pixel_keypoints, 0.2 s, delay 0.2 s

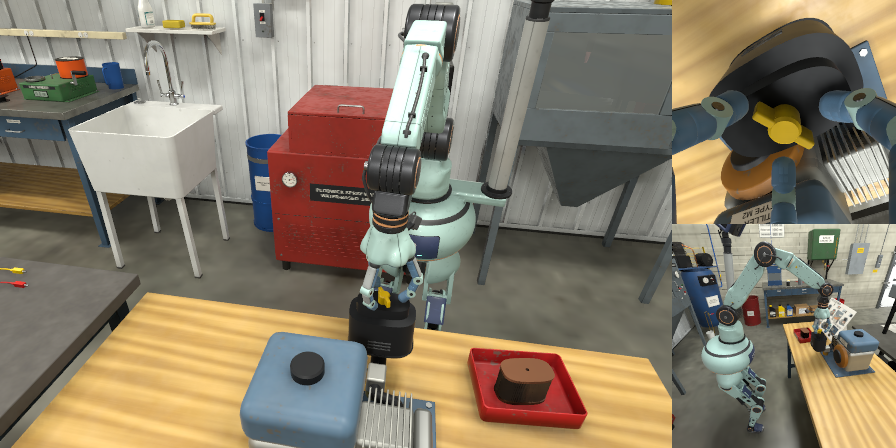R 91 130 787, 0 86 52, 35 48 -80, 53, tips 0 -34 147, 29 17 147, -30 17 146. Base. Camera 740, 1 -86 -51

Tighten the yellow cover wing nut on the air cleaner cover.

R549526492537593483555619504t500510498i488493497m512494497
